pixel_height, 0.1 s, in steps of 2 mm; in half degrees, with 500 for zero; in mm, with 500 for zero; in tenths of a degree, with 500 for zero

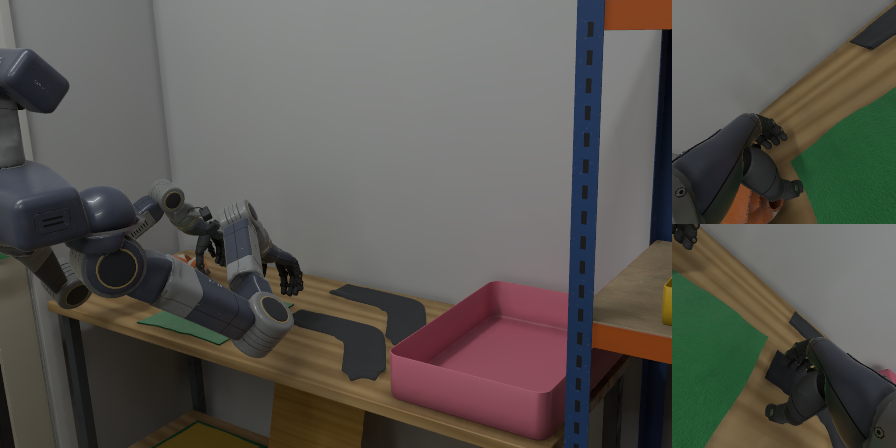R -171 647 1706, 0 100 -1, 58 1 81, 63, tips 15 8 125, 21 86 125, 4 86 125, -12 87 122, -27 88 109. L -343 650 1938, 0 100 0, -61 -1 -79, 63, tips 15 -8 125, 21 -86 126, 4 -86 125, -12 -87 122, -27 -89 109. Base. Camera 1522, -1 28 96, 100 5 0

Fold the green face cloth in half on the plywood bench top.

R276287436501496500501t500500500i500500500r500500500l500501499 L212266435500500500501t500500500i500500500m500500500r500500500l500499500 B500500500
